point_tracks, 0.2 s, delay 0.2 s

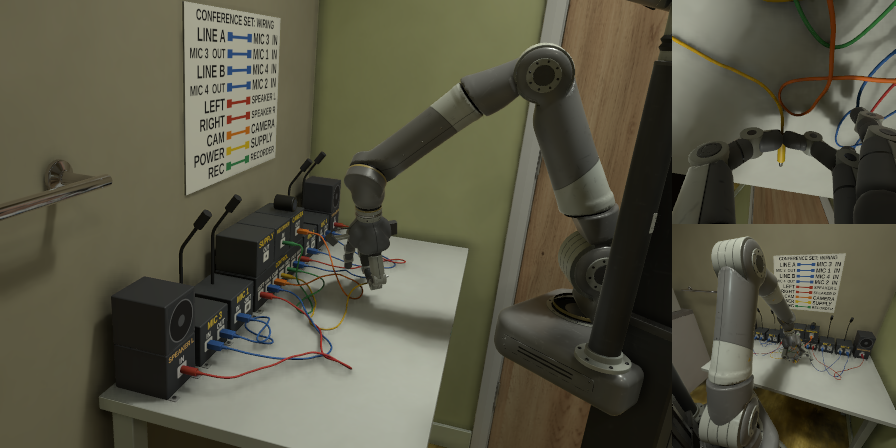R 83 135 1332, 6 87 50, -25 -47 85, 0, tips 0 -13 158, 30 95 176, 0 8 160, -30 96 176. Camera 574, 7 -95 -30
0: (368.5, 236.8, 1.273)
1: (371.1, 282.1, 1.324)
2: (368.6, 277.5, 1.341)
3: (0.000, -0.013, 0.158)
4: (0.030, 0.095, 0.176)
5: (0.000, 0.008, 0.160)
6: (-0.030, 0.096, 0.176)

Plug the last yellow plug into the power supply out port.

0: (379.1, 232.3, 1.238)
1: (379.5, 278.5, 1.292)
2: (374.6, 274.1, 1.307)
3: (0.000, -0.004, 0.152)
4: (0.030, 0.096, 0.176)
5: (0.000, -0.007, 0.151)
6: (-0.030, 0.095, 0.176)
